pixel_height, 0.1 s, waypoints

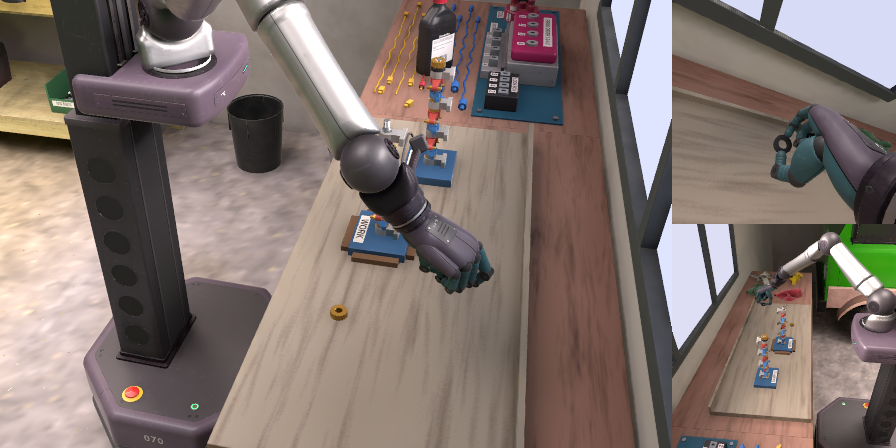R 171 715 834, 10 98 18, 89 -1 -46, 14, tips 18 26 106, 17 66 108, 7 44 68, -10 42 60, -22 41 55. Base. Camera 864, 0 59 81, 100 0 0

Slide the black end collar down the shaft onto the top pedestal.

R433208215501471500498t500500499i500497499m500500499r500499500l501499501 B500500500
